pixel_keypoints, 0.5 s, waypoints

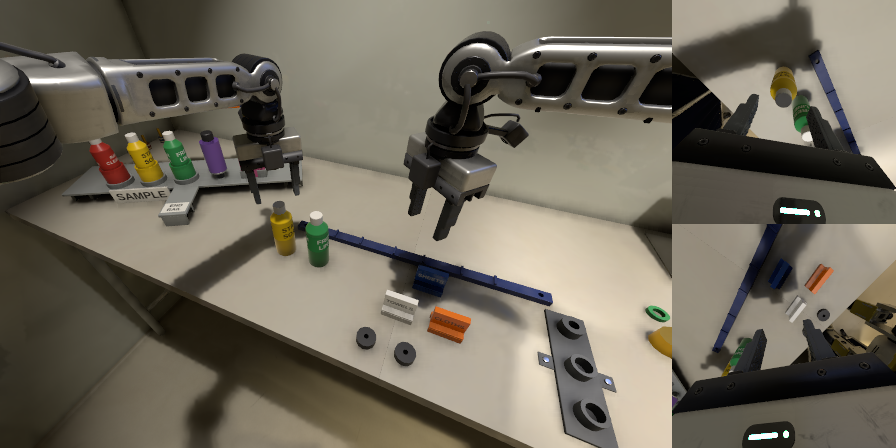R 144 -7 419, 0 74 67, 41 61 -67, 52. L -120 -64 543, 0 74 67, 93 -25 27, 68. Base. Head 0 42. Camera 486, 0 -74 -67

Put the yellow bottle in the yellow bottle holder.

R612386500 L438436628465496608427510612 B500500500
